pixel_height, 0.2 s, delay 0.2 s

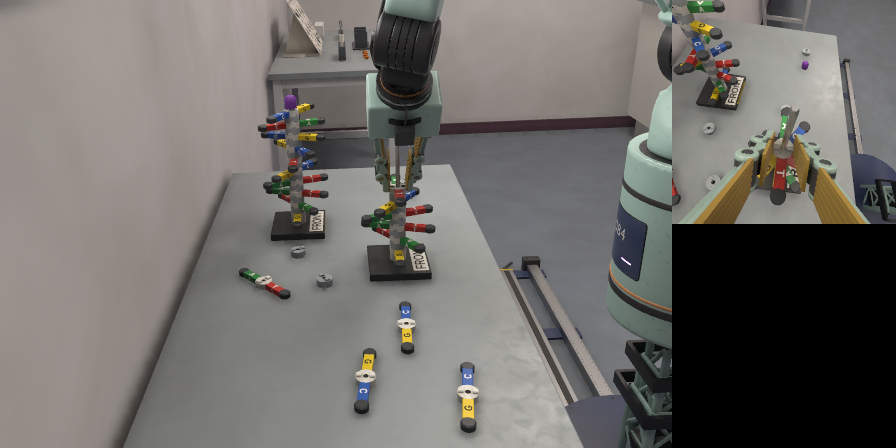R 99 452 1200, 0 84 55, 100 0 0, 31. Camera 645, -2 41 91, 100 4 0

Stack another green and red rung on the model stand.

R397177191500500500518
